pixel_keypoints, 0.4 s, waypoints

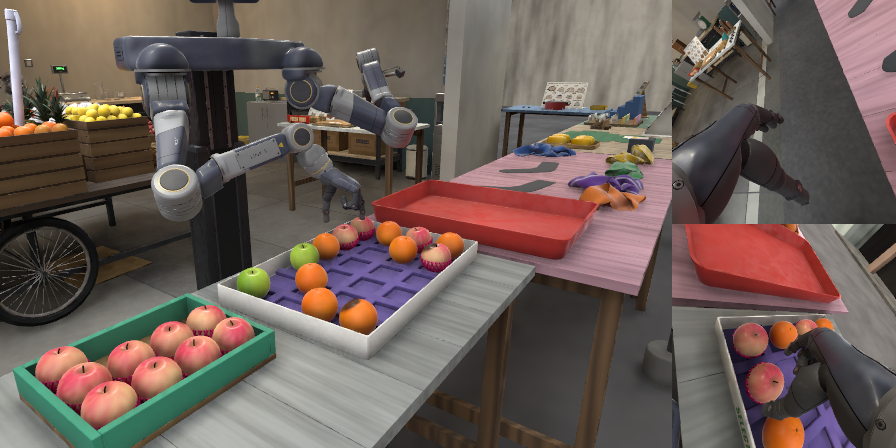R 22 -20 1213, 2 94 35, 99 -7 14, 52, tips 15 0 125, 15 92 126, 6 43 74, -10 40 66, -22 39 59. L 158 -366 1704, 1 95 31, -32 29 -90, 96, tips 15 12 123, 21 -106 124, 4 -106 125, -13 -107 122, -28 -104 102. Base. Camera 1257, -1 -95 -31

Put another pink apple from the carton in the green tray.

R506443494496508508519504506t500501499i501499499m500500501r500500501l500500501 L543295500 B500500500
